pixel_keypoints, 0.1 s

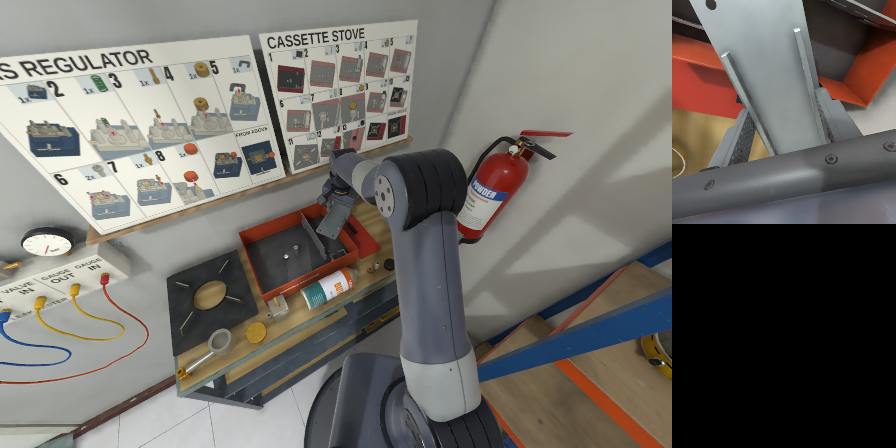R 9 -44 791, -6 55 84, -90 -39 19, 61. Base. Camera 1497, 0 -66 -75

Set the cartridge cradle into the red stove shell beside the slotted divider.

R501447494508484502489477491
